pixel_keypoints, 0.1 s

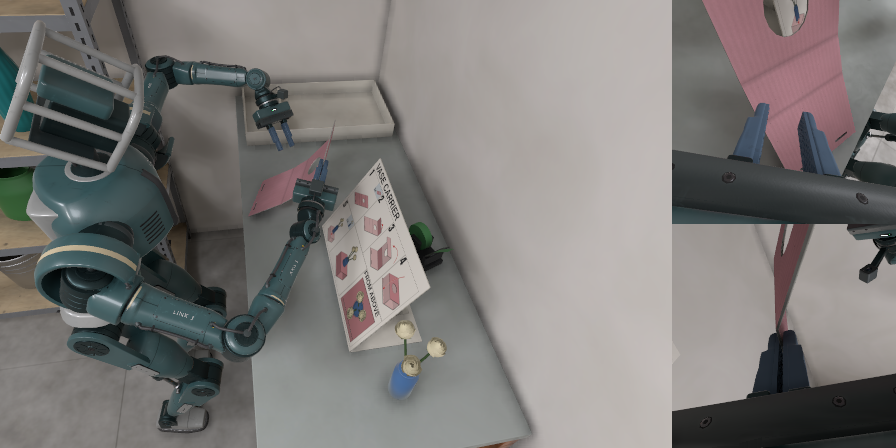R -34 -159 1158, 20 -87 46, -97 -23 -2, 2. L -157 -245 1332, 38 92 14, -81 40 -44, 30. Base. Camera 1018, 6 -66 -75

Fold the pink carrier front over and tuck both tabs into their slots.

R476467500487411499482410501 L433328513437386511452381507
